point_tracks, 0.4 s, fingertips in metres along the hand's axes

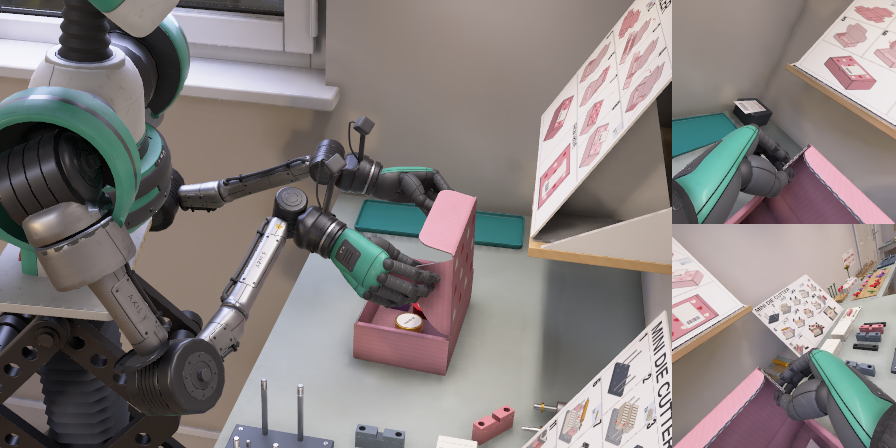R 131 75 1404, 89 29 36, 20 45 -87, 1, tips 17 43 123, 21 60 126, 4 58 127, -13 51 121, -28 51 109. L 188 -14 1565, 63 69 -37, -73 34 -59, 1, tips 16 -42 123, 21 -59 128, 3 -56 127, -12 -50 122, -28 -49 109. Base. Camera 1704, 2 -88 -48
0: (352.3, 251.4, 1.360)
1: (422.7, 270.9, 1.413)
2: (426.9, 278.1, 1.394)
3 thumb: (0.017, 0.043, 0.123)
4 index: (0.021, 0.060, 0.126)
5 middle: (0.004, 0.058, 0.127)
6 ring: (-0.013, 0.051, 0.121)
7 little: (-0.028, 0.051, 0.109)
10: (402.5, 165.4, 1.610)
11: (446.5, 216.8, 1.559)
12: (454.9, 212.4, 1.572)
13 thumb: (0.016, -0.042, 0.123)
14 index: (0.021, -0.059, 0.128)
15 middle: (0.003, -0.056, 0.127)
16 ring: (-0.012, -0.050, 0.122)
17 little: (-0.028, -0.049, 0.109)
base: (0.000, 0.000, 0.000)

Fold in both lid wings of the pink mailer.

0: (337.9, 253.6, 1.382)
1: (410.5, 274.3, 1.426)
2: (413.3, 281.2, 1.408)
3 thumb: (0.017, 0.058, 0.116)
4 index: (0.020, 0.045, 0.121)
5 middle: (0.004, 0.050, 0.123)
6 ring: (-0.012, 0.049, 0.120)
10: (386.8, 175.1, 1.611)
11: (435.1, 223.6, 1.564)
12: (442.4, 219.0, 1.577)
13 thumb: (0.017, -0.059, 0.116)
14 index: (0.020, -0.039, 0.121)
15 middle: (0.004, -0.047, 0.123)
16 ring: (-0.012, -0.048, 0.121)
